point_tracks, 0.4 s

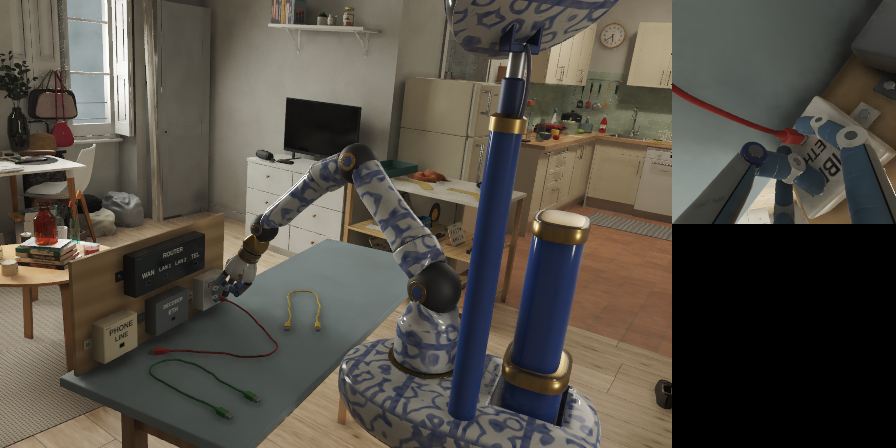R -309 206 1578, -49 78 39, -77 -60 23, 34, tips 0 28 103, 20 11 147, -20 12 147. Base. Camera 710, 8 -96 -27
0: (242.2, 264.5, 1.531)
1: (231.0, 302.9, 1.572)
2: (216.9, 290.9, 1.584)
3: (0.000, 0.028, 0.103)
4: (0.020, 0.011, 0.147)
5: (-0.020, 0.012, 0.147)
base: (0.000, 0.000, 0.000)

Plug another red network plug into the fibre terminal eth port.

0: (246.6, 268.4, 1.521)
1: (234.4, 305.4, 1.568)
2: (220.8, 292.6, 1.579)
4: (0.020, 0.010, 0.147)
